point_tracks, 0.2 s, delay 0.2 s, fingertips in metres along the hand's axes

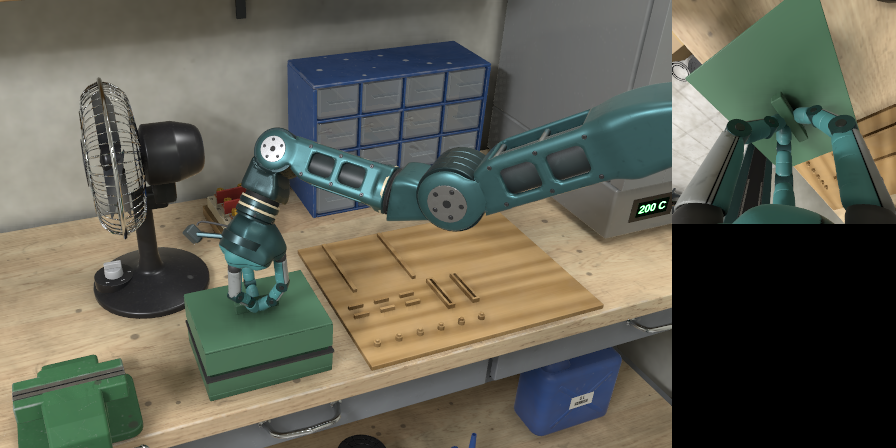R -122 121 1156, 0 83 56, 62 -44 65, 6, tips 0 -6 151, 19 11 152, -5 3 150. Base. Camera 833, 2 -85 -53
0: (251.4, 237.8, 1.089)
1: (250.4, 305.3, 1.147)
2: (261.9, 297.0, 1.164)
3 thumb: (0.000, -0.006, 0.151)
4 index: (0.019, 0.011, 0.152)
5 middle: (-0.005, 0.003, 0.150)
base: (0.000, 0.000, 0.000)

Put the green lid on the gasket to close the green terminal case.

0: (252.2, 240.8, 1.091)
1: (247.2, 310.5, 1.144)
2: (265.9, 296.9, 1.171)
3 thumb: (0.000, 0.017, 0.135)
4 index: (-0.015, -0.008, 0.128)
5 middle: (0.021, -0.012, 0.127)
